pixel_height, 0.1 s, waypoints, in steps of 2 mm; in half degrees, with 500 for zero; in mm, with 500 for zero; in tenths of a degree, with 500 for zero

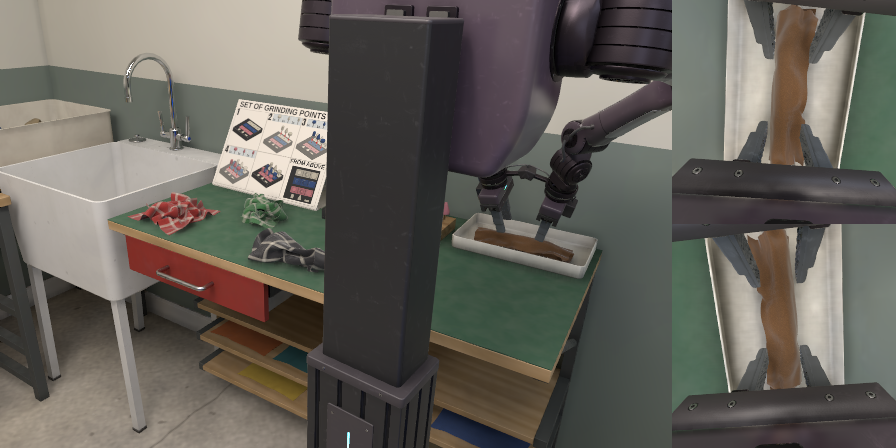R 518 509 1226, 1 91 41, 50 -36 79, 40. L 436 509 1278, 37 91 19, -49 36 -79, 40. Base. Camera 1404, 1 38 92, 100 -2 0

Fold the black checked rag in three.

R543222462500501500500 L497212461500500501500 B500500500
